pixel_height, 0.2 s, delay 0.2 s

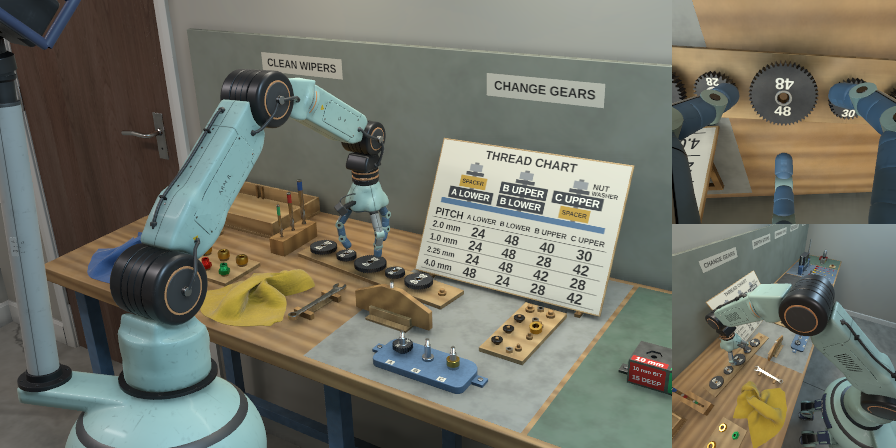R 22 789 1665, 0 100 -1, -34 1 94, 82, tips 0 -49 146, 42 24 147, -43 24 147. Base. Camera 863, -3 40 91, 100 7 0

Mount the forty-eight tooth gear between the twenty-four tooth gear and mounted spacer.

R369253046500500500501t500500501i500501500m500500500 B500500500
